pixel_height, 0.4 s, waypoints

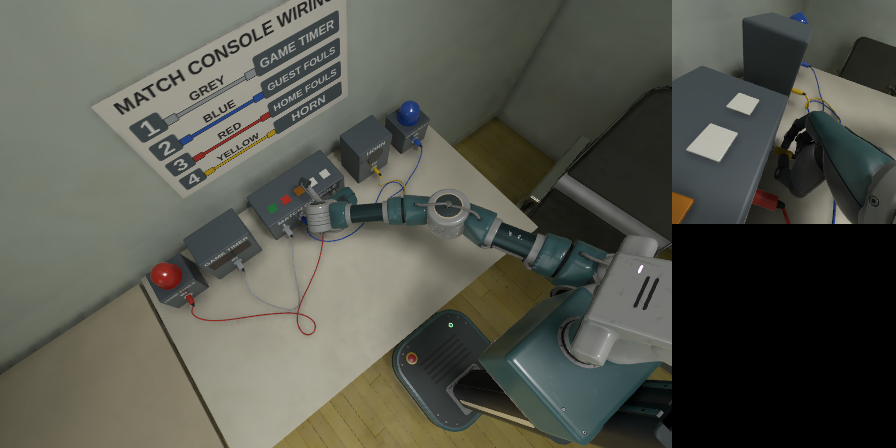R -38 1007 492, -20 93 31, 83 -1 56, 0, tips 16 35 106, 20 56 109, 7 45 63, -10 43 56, -22 41 51. Base. Camera 1042, -4 92 38, 100 4 0

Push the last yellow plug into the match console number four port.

R336199036500500500499t504512494i502487492m500501501r500501499l500501500
